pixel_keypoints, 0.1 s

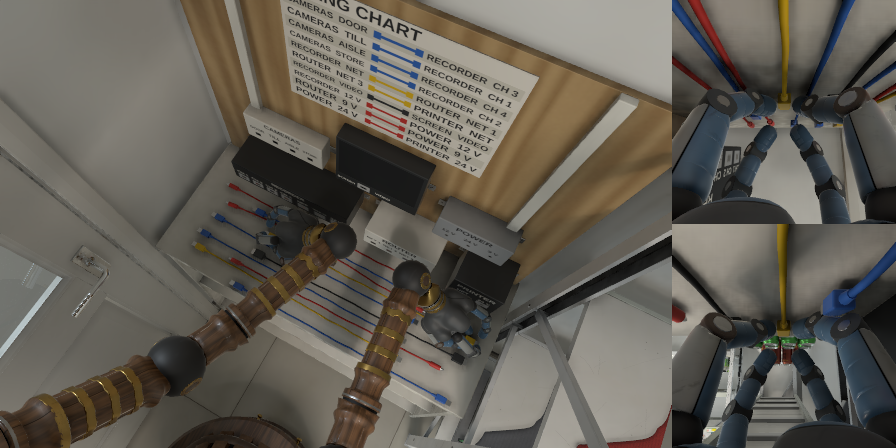R 332 281 1219, 60 58 55, 79 -53 -31, 33, tips 0 -26 179, 27 0 179, 0 27 179, -27 0 179. L -168 26 1314, -62 -4 79, 11 98 13, 33, tips 0 27 178, 25 0 177, 0 -26 177, -24 0 177. Base. Camera 1264, 0 -37 -93

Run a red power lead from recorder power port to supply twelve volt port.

R610634501622677502643660500t500499500i503498502m500500500r500500500 L461518503437526502435501503t500500501i501500502m500499502r497500502 B500500500
